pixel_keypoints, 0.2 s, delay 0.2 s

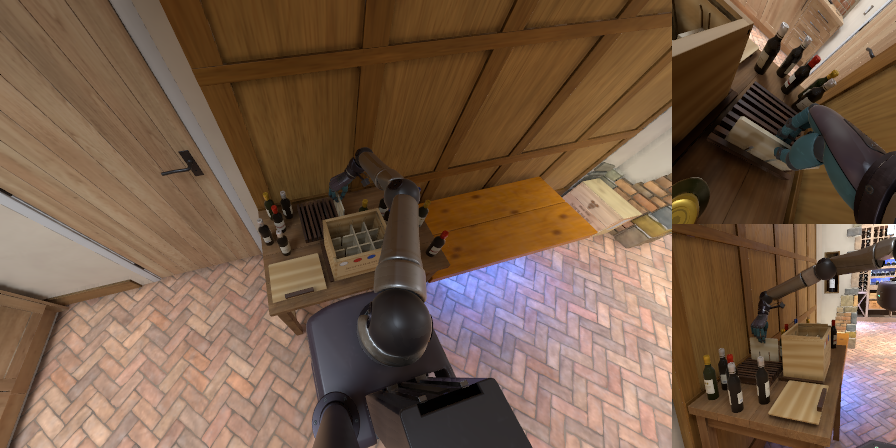R 12 -120 1084, 0 55 83, -96 23 -15, 2, tips 15 37 124, 24 54 126, 7 54 126, -10 40 65, -22 40 59. Base. Camera 990, 0 -55 -84

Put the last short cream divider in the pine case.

R502432491503459491500459493t501513496i498494498m500493497r500500495l501500496 B500500500
